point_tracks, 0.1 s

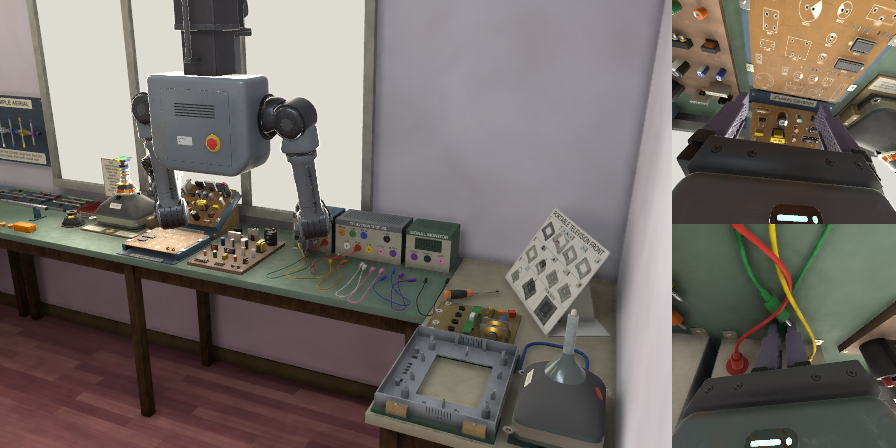R -111 99 2368, -1 74 67, -100 0 -2, 12. L -638 -69 2354, 15 76 64, -92 -13 38, 94. Base. Camera 887, 0 -95 -33
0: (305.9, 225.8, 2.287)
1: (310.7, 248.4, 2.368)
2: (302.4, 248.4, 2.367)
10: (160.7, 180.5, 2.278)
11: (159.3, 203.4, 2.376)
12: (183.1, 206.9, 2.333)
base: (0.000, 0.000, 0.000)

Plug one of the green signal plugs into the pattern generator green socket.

0: (305.5, 221.4, 2.276)
1: (308.8, 244.3, 2.357)
2: (303.6, 244.3, 2.357)
10: (160.7, 180.5, 2.278)
11: (159.2, 203.4, 2.376)
12: (183.1, 206.9, 2.333)
